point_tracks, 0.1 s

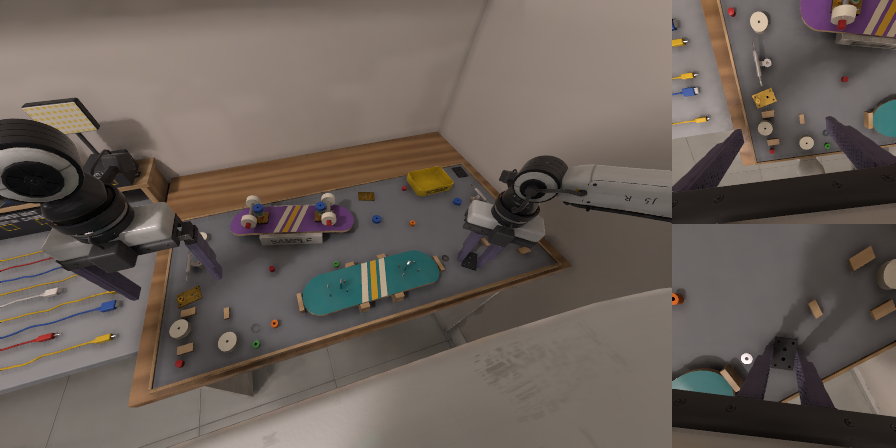R 336 86 602, 0 62 79, 92 31 -25, 34. L -284 101 430, 0 62 79, 96 -22 17, 128. Base. Camera 1348, 0 -62 -79
0: (495.1, 228.6, 0.508)
1: (458.8, 253.9, 0.609)
2: (481.6, 261.4, 0.595)
10: (130.1, 242.6, 0.336)
11: (218.5, 269.6, 0.443)
12: (128.9, 291.1, 0.417)
base: (0.000, 0.000, 0.000)

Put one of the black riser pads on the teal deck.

0: (497.7, 223.2, 0.491)
1: (462.0, 250.7, 0.590)
2: (481.0, 257.1, 0.579)
10: (130.2, 242.5, 0.336)
11: (218.6, 269.6, 0.443)
12: (128.9, 291.1, 0.417)
